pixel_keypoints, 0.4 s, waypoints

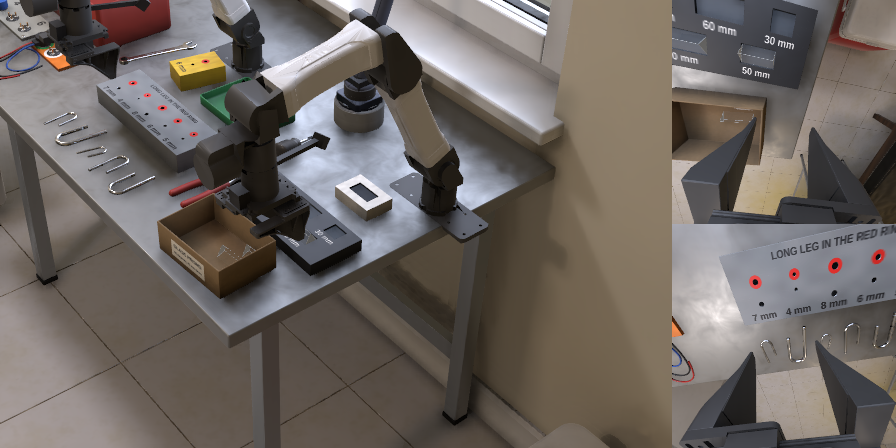R -447 -304 2139, -5 79 61, 64 49 -59, 75. L -77 0 1795, 3 77 64, 61 49 -62, 66. Camera 1252, 2 -77 -63

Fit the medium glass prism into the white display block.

L450412542481505548451467545
